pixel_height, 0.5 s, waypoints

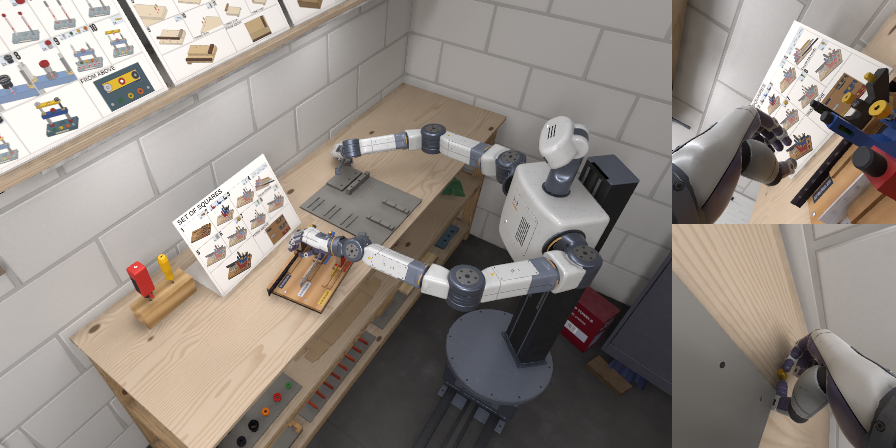R 33 1253 1680, 35 82 46, -79 0 61, 7, tips 17 28 106, 19 56 107, 6 44 74, -10 41 66, -21 39 59. L -122 1116 1026, -63 77 5, 60 54 -59, 18, tips 15 -31 124, 21 -64 125, 4 -63 125, -12 -64 122, -27 -66 110. Base. Camera 1253, 0 70 72, 100 1 0

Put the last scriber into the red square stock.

R344161000500500499493t501505499i501495499m500500497r500500497l501500497 L299249137500500500501t500500500i500499500l500500500 B500500500
